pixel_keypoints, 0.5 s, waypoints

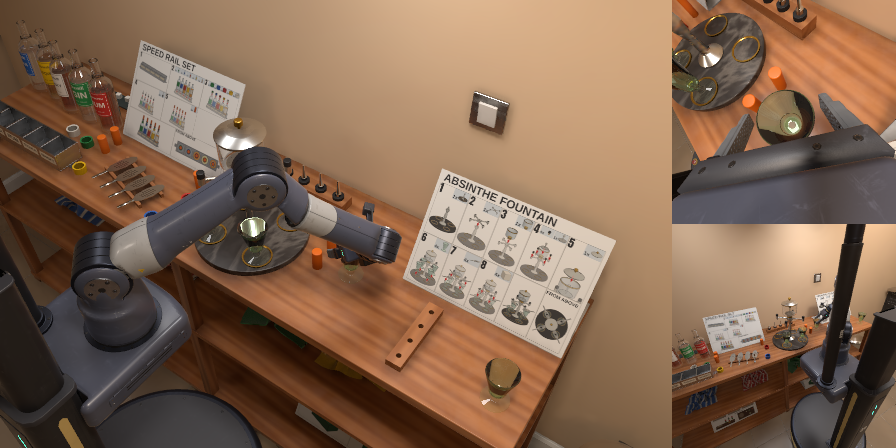R 35 56 1629, -29 5 96, 91 -29 29, 96. Base. Camera 1290, 0 -71 -71

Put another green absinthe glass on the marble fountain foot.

R529531500498540503529524497 B500500500
